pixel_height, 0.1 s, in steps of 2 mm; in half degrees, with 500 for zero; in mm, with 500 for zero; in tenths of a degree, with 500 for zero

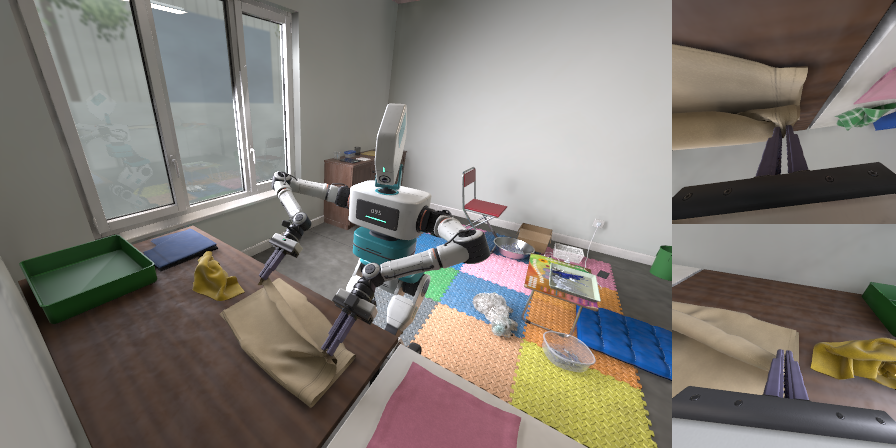R -250 619 878, -50 58 -64, -79 0 61, 3. L 1 642 570, -53 51 -68, 79 0 -61, 9. Base. Camera 1478, 1 41 91, 100 -3 0

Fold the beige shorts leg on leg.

R266275424500500500497 L329348415500500501496 B500500500
